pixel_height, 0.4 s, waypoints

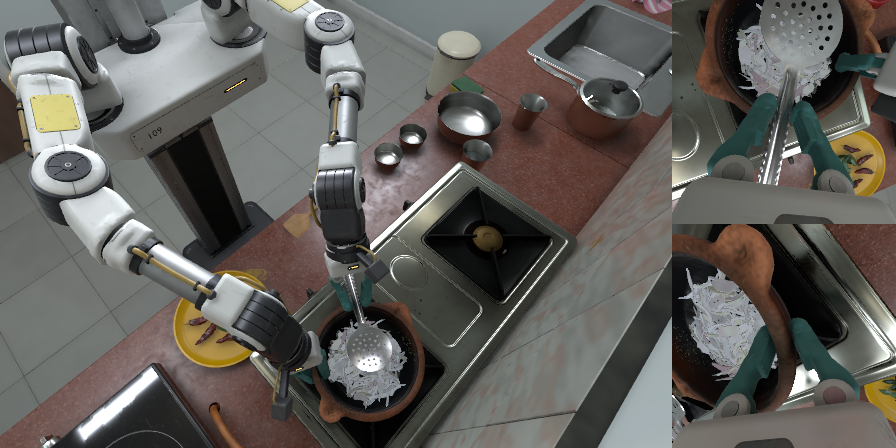R -32 680 112, 37 91 -19, -91 32 -26, 9. L 34 611 216, 15 81 -56, -97 0 -25, 14. Camera 880, 0 86 51, 100 0 0

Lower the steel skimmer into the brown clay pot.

R316372199500500499497 L359318244500500500495
